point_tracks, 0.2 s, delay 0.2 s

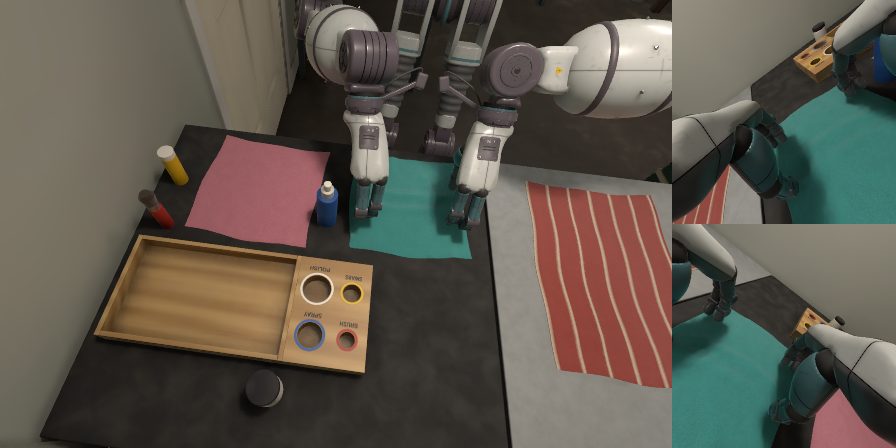R 62 -65 712, -4 49 87, -3 87 -49, 67, tips 21 14 153, 30 102 154, 6 102 154. L 243 -47 712, -3 49 87, 13 -86 49, 67, tips 21 -14 153, 30 -101 155, 6 -102 154. Base. Camera 625, 4 -49 -87
0: (373.2, 152.6, 0.608)
1: (365.1, 174.3, 0.734)
2: (365.7, 209.6, 0.691)
3: (0.021, 0.014, 0.153)
4: (0.030, 0.102, 0.154)
5: (0.006, 0.102, 0.154)
10: (476.3, 162.4, 0.607)
11: (452.9, 182.8, 0.733)
12: (454.6, 218.0, 0.690)
13: (0.021, -0.014, 0.153)
14: (0.030, -0.101, 0.155)
15: (0.006, -0.102, 0.154)
base: (0.000, 0.000, 0.000)

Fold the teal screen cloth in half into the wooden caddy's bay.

0: (373.6, 152.8, 0.611)
1: (365.4, 174.5, 0.737)
2: (366.1, 209.6, 0.694)
10: (475.6, 163.1, 0.610)
11: (452.4, 183.5, 0.736)
12: (454.1, 218.5, 0.694)
13: (0.021, -0.014, 0.154)
